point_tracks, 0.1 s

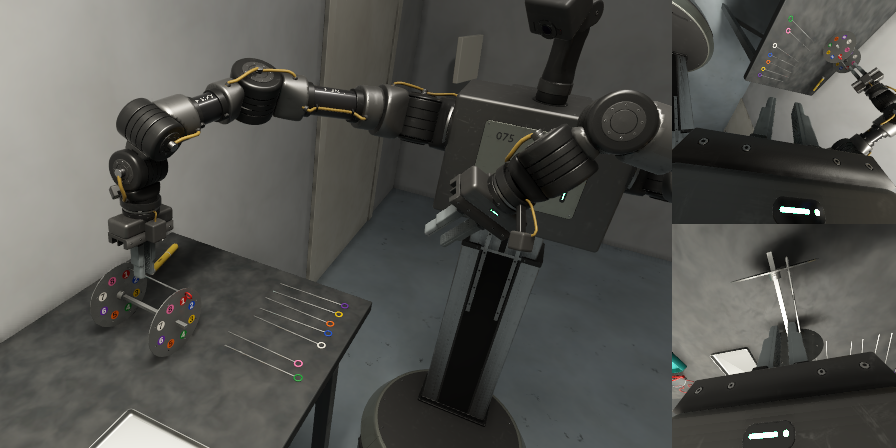R -369 87 918, -13 90 42, 45 -33 83, 12. L 165 14 756, -58 46 68, -79 -51 -34, 24. Camera 1576, 9 -86 -50
0: (140.4, 211.6, 0.868)
1: (136.5, 271.6, 0.905)
2: (149.4, 264.9, 0.932)
10: (500.7, 194.5, 0.675)
11: (429.0, 225.1, 0.749)
12: (448.8, 238.9, 0.764)

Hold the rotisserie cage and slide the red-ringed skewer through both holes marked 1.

0: (145.9, 199.0, 0.860)
1: (133.5, 264.2, 0.882)
2: (162.1, 250.0, 0.940)
10: (500.7, 194.4, 0.675)
11: (429.0, 225.0, 0.749)
12: (448.8, 238.8, 0.764)
